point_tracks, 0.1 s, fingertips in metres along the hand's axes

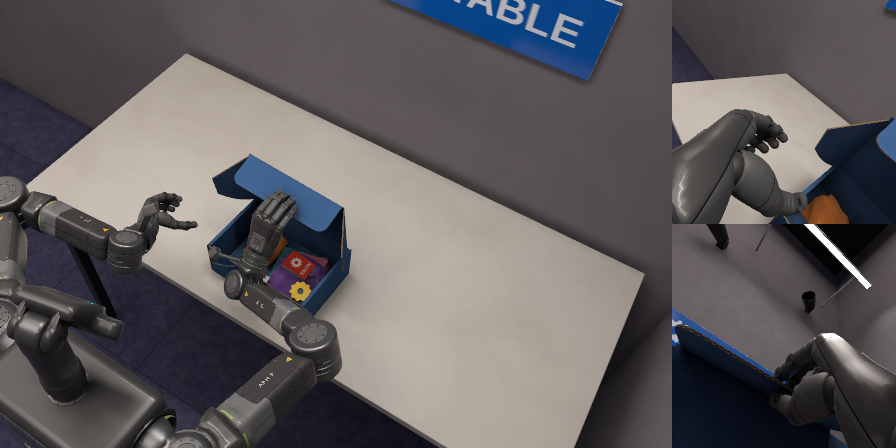R -123 -60 1523, 53 -73 42, -2 -51 -86, 2, tips 16 35 124, 24 52 125, 5 53 123, -13 52 121, -27 54 109. L -355 -27 1545, 65 -1 76, 56 68 -47, 66, tips 15 -6 125, 21 -87 126, 4 -87 126, -13 -88 122, -27 -90 109. Base. Camera 2297, 4 -59 -81
0: (251.0, 235.7, 1.472)
1: (282.0, 199.7, 1.533)
2: (281.1, 194.4, 1.514)
3 thumb: (0.016, 0.035, 0.124)
4 index: (0.024, 0.052, 0.125)
5 middle: (0.005, 0.053, 0.123)
6 ring: (-0.013, 0.052, 0.121)
7 little: (-0.027, 0.054, 0.109)
10: (137.7, 211.4, 1.454)
11: (191.4, 223.9, 1.525)
12: (174.6, 199.1, 1.565)
13 thumb: (0.015, -0.006, 0.125)
14 index: (0.021, -0.087, 0.126)
15 middle: (0.004, -0.087, 0.126)
16 ring: (-0.013, -0.088, 0.122)
17 little: (-0.027, -0.090, 0.109)
base: (0.000, 0.000, 0.000)

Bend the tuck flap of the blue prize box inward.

0: (251.0, 234.5, 1.470)
1: (282.3, 200.6, 1.537)
2: (281.2, 192.3, 1.509)
3 thumb: (0.016, 0.030, 0.124)
4 index: (0.023, 0.063, 0.124)
5 middle: (0.005, 0.061, 0.124)
6 ring: (-0.013, 0.061, 0.121)
7 little: (-0.027, 0.063, 0.109)
10: (137.8, 211.4, 1.454)
11: (191.5, 224.0, 1.524)
12: (174.6, 199.1, 1.565)
15 middle: (0.004, -0.088, 0.126)
